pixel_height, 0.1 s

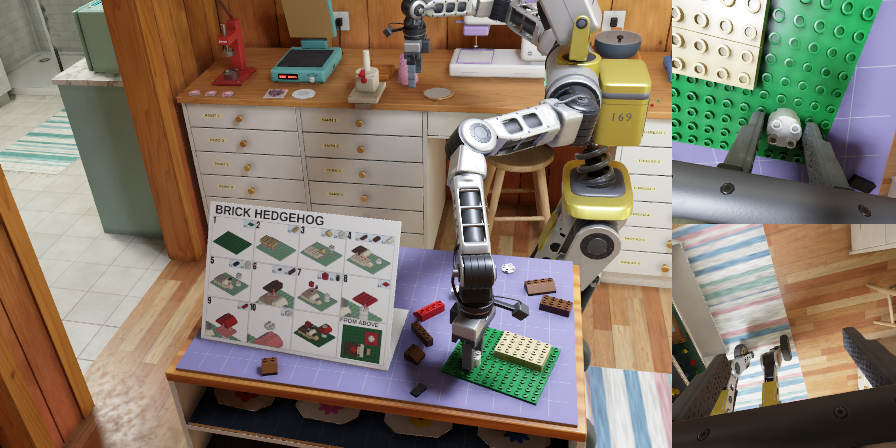R 180 790 2012, 0 100 0, 25 0 97, 110. L 194 985 1002, -1 100 0, -52 0 -85, 39. Base. Camera 1019, -4 55 84, 100 8 0

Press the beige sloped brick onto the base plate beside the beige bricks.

R414075229 L472349050
